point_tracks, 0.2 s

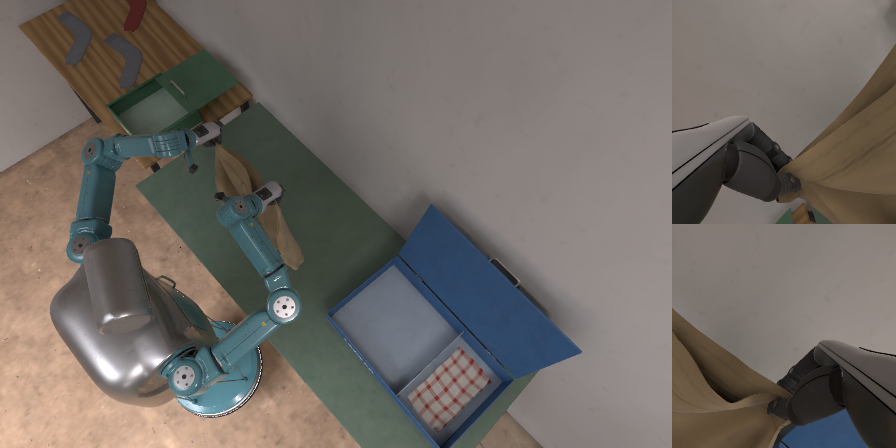R -188 -76 1387, 11 20 97, 71 -70 7, 0, tips 15 37 125, 21 51 126, 8 50 125. L -391 -270 1462, 0 9 100, -71 70 -7, 0, tips 15 -38 125, 22 -49 125, 4 -46 125. Base. Camera 1827, 4 -41 -91
0: (264.2, 187.8, 1.270)
1: (272.0, 200.7, 1.386)
2: (276.6, 196.2, 1.387)
3: (0.015, 0.037, 0.125)
4: (0.021, 0.051, 0.126)
5: (0.008, 0.050, 0.125)
10: (204.8, 129.3, 1.343)
11: (213.0, 142.4, 1.462)
12: (217.5, 138.2, 1.463)
13: (0.015, -0.038, 0.125)
14: (0.022, -0.049, 0.125)
15: (0.004, -0.046, 0.125)
base: (0.000, 0.000, 0.000)

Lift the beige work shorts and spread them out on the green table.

0: (264.1, 187.9, 1.269)
1: (272.0, 200.8, 1.386)
2: (276.6, 196.3, 1.387)
3: (0.019, 0.071, 0.109)
4: (0.019, 0.028, 0.115)
5: (0.005, 0.040, 0.119)
10: (204.6, 129.3, 1.342)
11: (212.9, 142.4, 1.461)
12: (217.4, 138.2, 1.463)
13: (0.019, -0.072, 0.108)
14: (0.018, -0.028, 0.115)
15: (0.005, -0.036, 0.119)
